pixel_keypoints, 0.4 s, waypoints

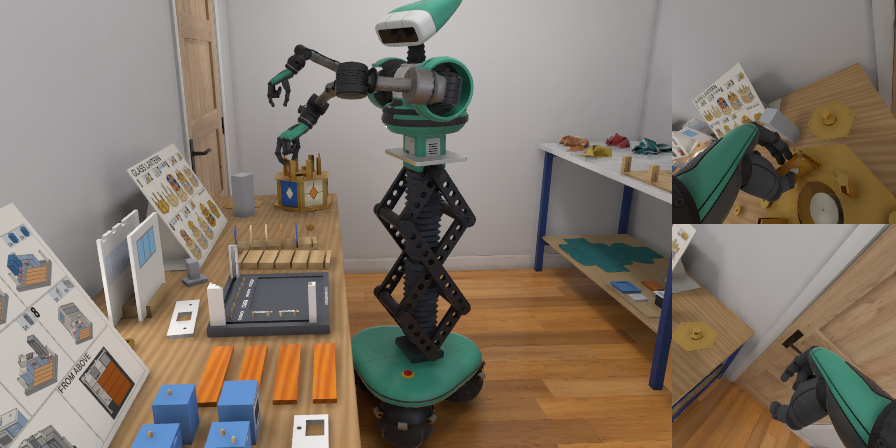R -230 -486 2177, 2 96 29, -99 6 -13, 19, tips 15 24 124, 15 71 125, 6 43 74, -10 40 66, -22 39 59. L -168 -223 1903, -3 96 28, 89 -10 44, 17, tips 15 -31 124, 23 -63 125, 7 -63 125, -10 -40 66, -21 -40 59. Base. Camera 513, -2 -96 -30

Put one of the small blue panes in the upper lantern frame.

R441273500446319500440319500t500500500i500500500m500500500r500499501l500500500 L451321483457374484444375482t500500500i501500500m500500500r500500499l500501501 B500500500
